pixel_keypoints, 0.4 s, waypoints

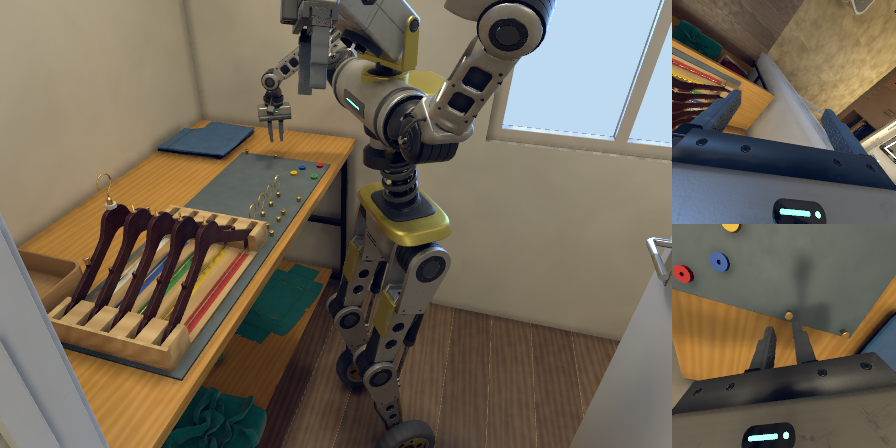R -213 -309 1703, 0 83 56, -97 13 -19, 24. L -35 -197 667, -6 98 19, 20 19 -96, 110. Base. Camera 1166, 0 -83 -56

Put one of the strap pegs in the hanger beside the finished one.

R436331509445377509433379509 L478154500 B500500500
